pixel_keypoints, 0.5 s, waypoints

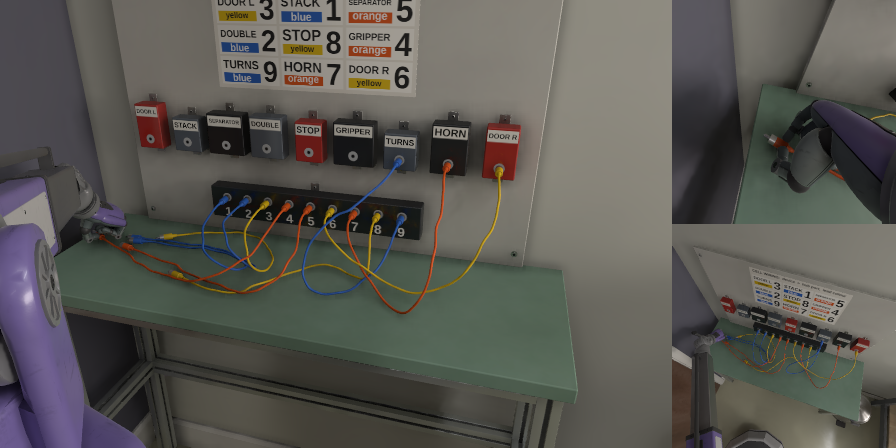R -545 35 1267, -32 77 55, 60 -29 75, 0, tips 18 36 104, 19 58 104, 7 32 70, -8 28 65, -17 31 57. Base. Camera 1367, -1 -91 -42

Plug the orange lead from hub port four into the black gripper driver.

R271461500261525498272520503t500504496i501495498m500499501r499500498l500500502 B500500500
